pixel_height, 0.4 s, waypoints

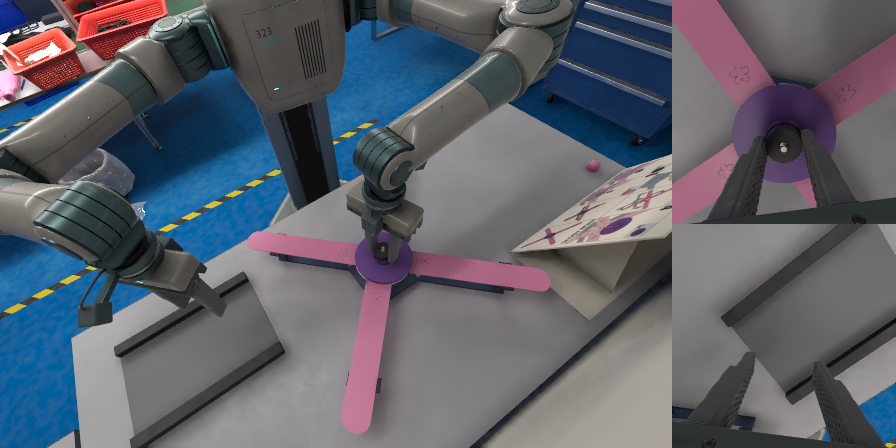R -303 503 198, 0 100 0, -98 0 22, 64. L 30 576 327, 0 100 0, 78 0 -63, 39. Base. Camera 680, -10 82 57, 99 12 0

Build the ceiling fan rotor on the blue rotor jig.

R200303177 L382249104500501500513 B500500500
